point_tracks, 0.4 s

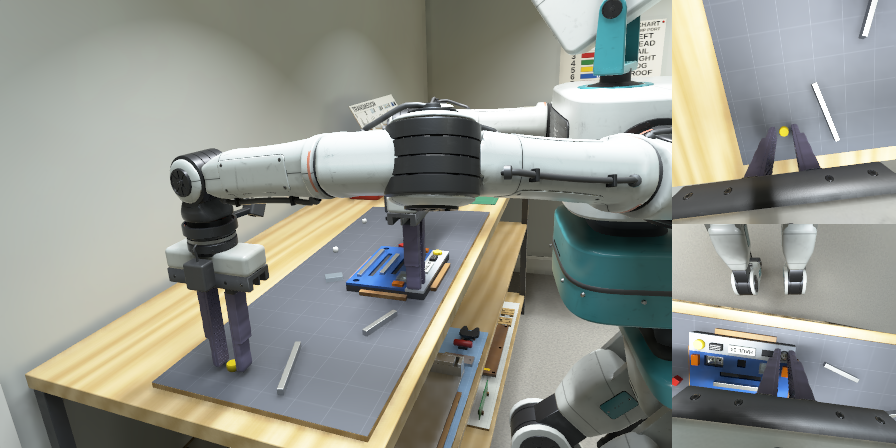R 138 95 877, 8 95 30, -42 31 -86, 13. L -145 186 707, 8 95 31, 91 6 -42, 28. Base. Camera 408, -8 -95 -31
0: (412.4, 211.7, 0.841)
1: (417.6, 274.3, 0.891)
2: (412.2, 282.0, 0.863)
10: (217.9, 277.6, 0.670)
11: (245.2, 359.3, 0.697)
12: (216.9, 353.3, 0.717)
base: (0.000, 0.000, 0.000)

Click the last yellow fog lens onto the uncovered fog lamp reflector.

0: (412.4, 211.7, 0.841)
1: (418.8, 272.6, 0.898)
2: (411.0, 283.8, 0.856)
10: (217.7, 277.3, 0.670)
11: (236.6, 357.2, 0.703)
12: (224.7, 354.8, 0.711)
